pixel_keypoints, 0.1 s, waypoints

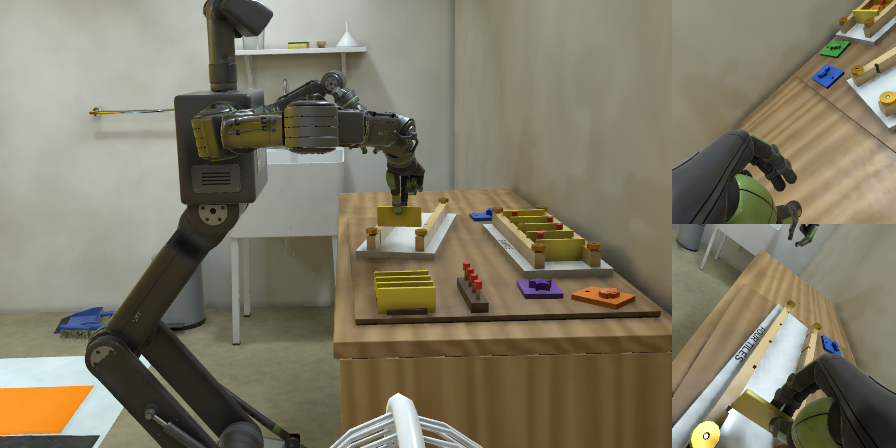R 141 -36 1737, 4 96 29, 23 -29 93, 2, tips 15 39 124, 24 56 126, 6 56 125, -10 43 56, -22 42 51. L 101 -219 2272, 2 98 21, -99 0 10, 16, tips 15 -31 124, 24 -62 125, 6 -62 125, -10 -40 66, -21 -39 59. Base. Camera 445, -3 -98 -21

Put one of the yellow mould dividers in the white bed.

R560404501561483503562480499t501512496i499494498m499496498r500500500l500500500 L533326500527387500539387500t501499500m500500500r500500499l500500500 B500500500
